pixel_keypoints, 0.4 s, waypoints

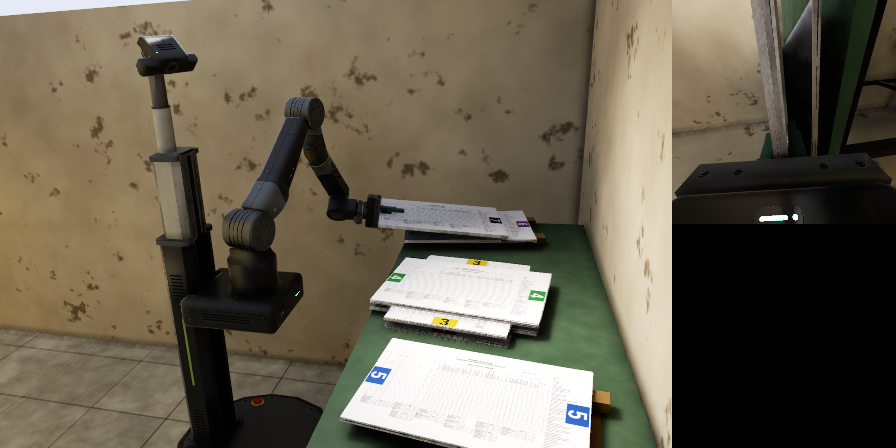R 228 -37 2024, 99 9 -9, -5 94 34, 10. Base. Camera 1562, -6 -94 -33

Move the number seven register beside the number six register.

R529480501563479501563487499 B500500500
